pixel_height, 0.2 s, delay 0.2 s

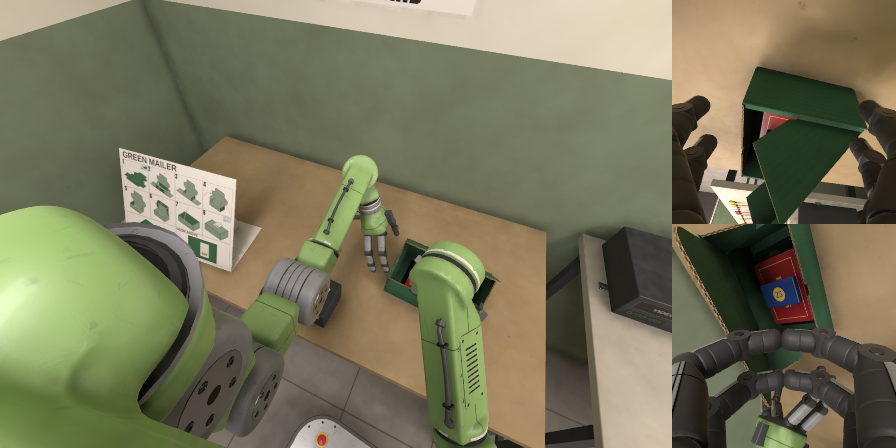R 216 559 312, 28 85 45, -67 51 -54, 0, tips 18 -8 131, 18 5 131, -18 6 132, -18 -7 132. L 137 678 474, 33 92 -19, 33 8 94, 120, tips 18 68 147, 18 -68 146, -18 -68 147, -18 68 147. Base. Camera 814, 0 77 64, 100 0 0

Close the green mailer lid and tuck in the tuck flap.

R427254271491472486501t500503498i500496498m500495497r500504497 L391236120500531504501t500500500i500500500m500500500r500500500 B500500500
